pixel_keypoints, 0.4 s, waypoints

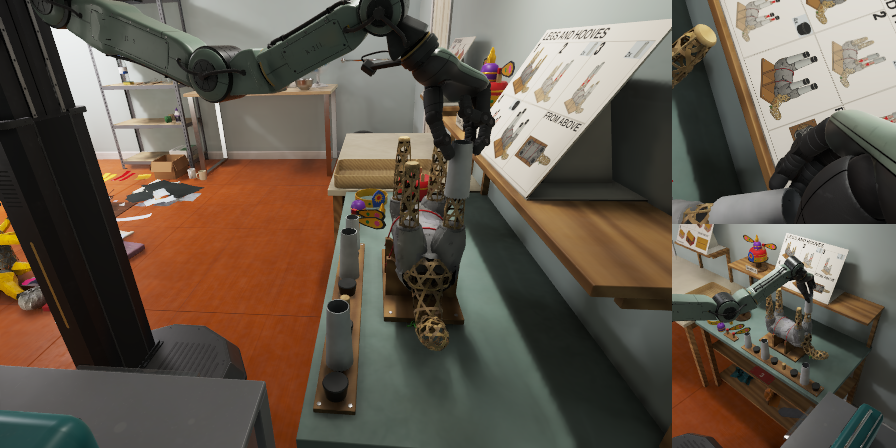R 221 -136 656, 18 98 10, 91 -21 36, 31, tips 20 30 148, 31 80 150, 8 80 150, -14 52 67. Base. Camera 544, -3 -90 -43

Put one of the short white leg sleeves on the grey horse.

R610331537611432540627427532t500503500i500499500m500499500r500500500 B500500500
